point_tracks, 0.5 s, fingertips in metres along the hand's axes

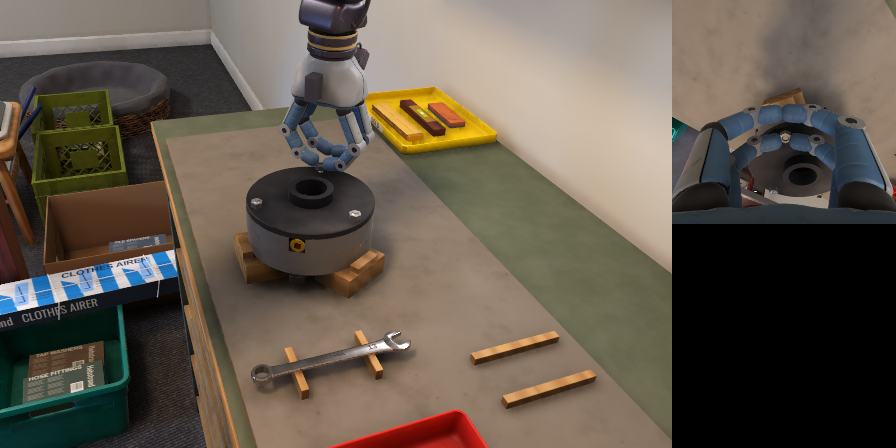R -13 -85 795, -5 83 56, 88 30 -37, 0, tips 18 -8 130, 18 5 130, -18 13 131, -18 -10 131. Base. Camera 483, 4 -83 -56
0: (329.7, 75.4, 0.728)
1: (319.2, 158.8, 0.799)
2: (332.0, 162.7, 0.792)
3 thumb: (0.018, -0.008, 0.130)
4 index: (0.018, 0.005, 0.130)
5 middle: (-0.018, 0.013, 0.131)
6 ring: (-0.018, -0.010, 0.131)
base: (0.000, 0.000, 0.000)

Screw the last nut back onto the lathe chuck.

0: (336.5, 79.4, 0.721)
1: (328.1, 160.9, 0.798)
2: (335.3, 169.2, 0.780)
3 thumb: (0.018, -0.013, 0.130)
4 index: (0.018, 0.012, 0.130)
5 middle: (-0.018, 0.013, 0.130)
6 ring: (-0.018, -0.012, 0.130)
